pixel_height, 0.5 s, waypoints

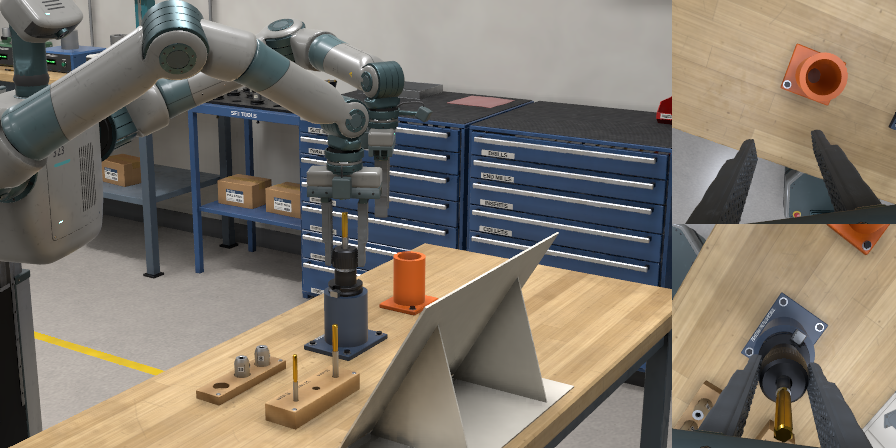R 11 625 1923, 0 100 0, 99 0 -15, 47. L 88 604 2193, 0 100 0, -10 0 -99, 58. Camera 792, 0 28 96, 100 1 0

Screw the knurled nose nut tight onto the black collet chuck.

R344258165500524500515 L381206188500500500500
